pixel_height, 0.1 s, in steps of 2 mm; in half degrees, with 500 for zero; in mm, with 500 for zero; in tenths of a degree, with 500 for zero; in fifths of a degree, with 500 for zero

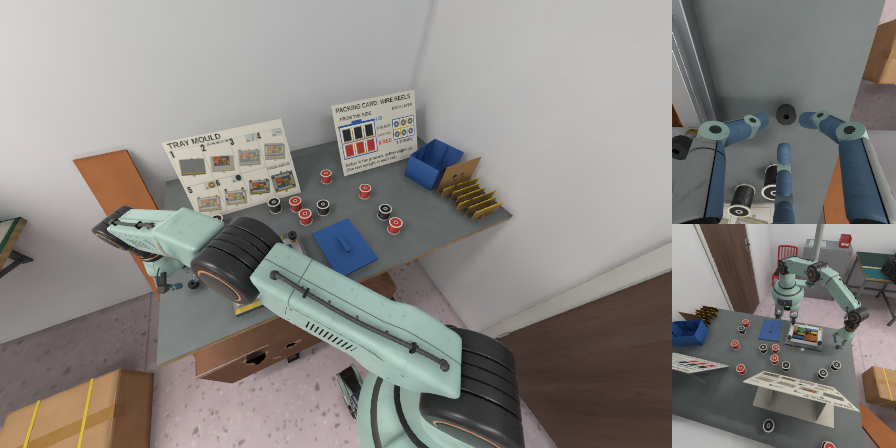R -452 637 291, 1 100 0, -99 1 10, 40, tips 0 -28 147, 24 14 147, -24 14 146. Base. Head -25 52. Camera 1521, 0 79 62, 100 0 0

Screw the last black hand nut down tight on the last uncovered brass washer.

R186278440500494501499t500500500i500500500m500499500 B500500500 E500499
